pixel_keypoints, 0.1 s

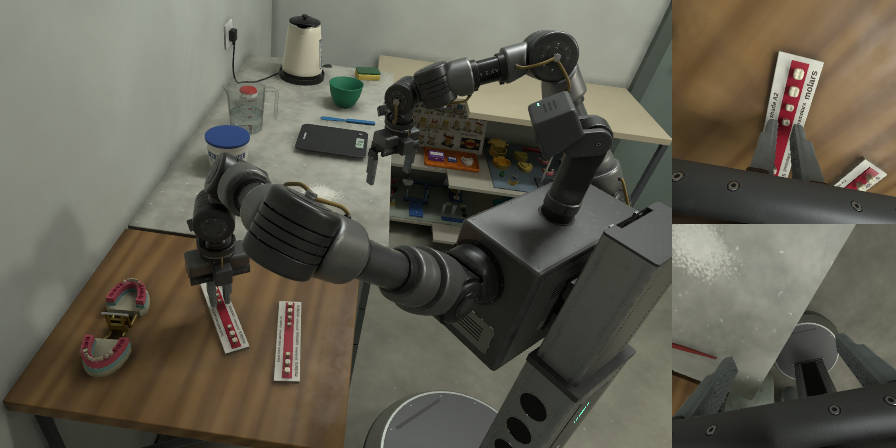R 134 -127 1248, -10 78 61, 81 -29 51, 110. L -230 146 983, -10 78 61, 90 -19 39, 16. Base. Camera 774, 10 -78 -61

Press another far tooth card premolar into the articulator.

R560359500532433500571414500 L382544504394607504376614504 B500500500
